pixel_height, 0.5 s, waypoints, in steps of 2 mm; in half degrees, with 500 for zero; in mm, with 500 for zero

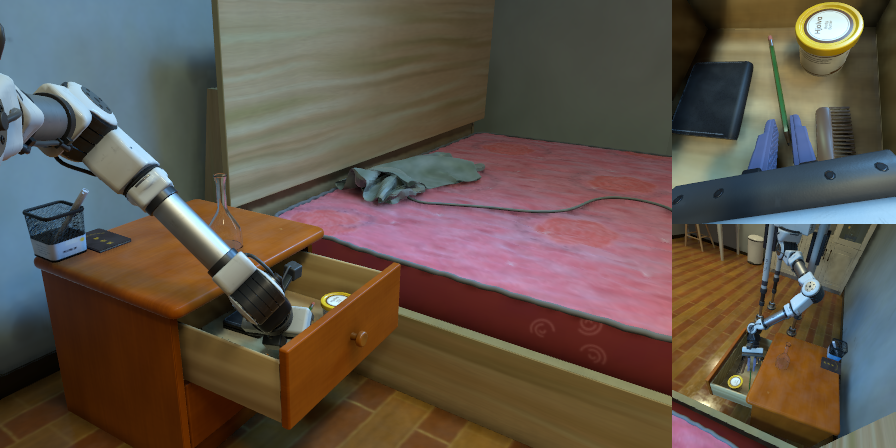R -82 571 936, 16 72 68, 98 -1 -22, 16. Camera 791, 0 35 94, 100 0 0

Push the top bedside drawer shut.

R299274176499488499500
